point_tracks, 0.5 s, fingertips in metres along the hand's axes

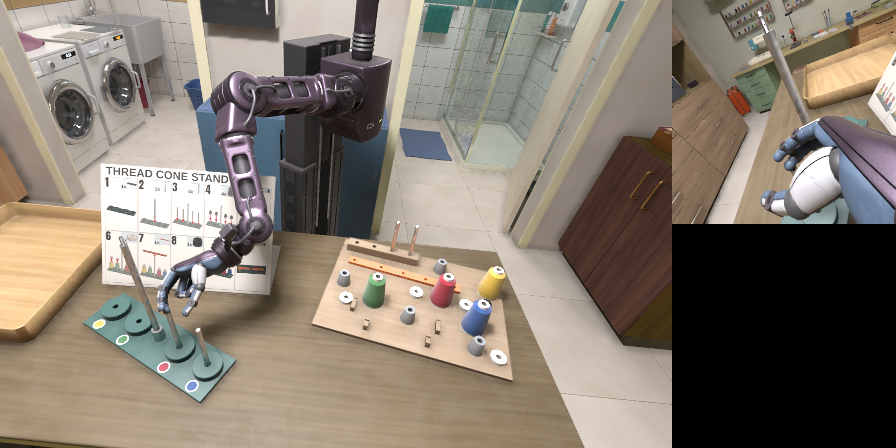R -284 148 617, -18 89 -41, -97 -10 22, 30, tips 12 18 105, 20 61 106, 4 61 106, -8 34 56, -18 33 50. Base. Camera 1516, 7 -79 -61
0: (198.3, 244.5, 0.666)
1: (187.3, 308.8, 0.611)
2: (162.7, 304.5, 0.622)
3 thumb: (0.012, 0.018, 0.105)
4 index: (0.020, 0.061, 0.106)
5 middle: (0.004, 0.061, 0.106)
6 ring: (-0.008, 0.034, 0.056)
7 little: (-0.018, 0.033, 0.050)
base: (0.000, 0.000, 0.000)

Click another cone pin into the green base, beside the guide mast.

0: (196.8, 236.6, 0.656)
1: (186.8, 301.5, 0.602)
2: (162.2, 297.7, 0.614)
5 middle: (0.005, 0.061, 0.106)
6 ring: (-0.008, 0.034, 0.055)
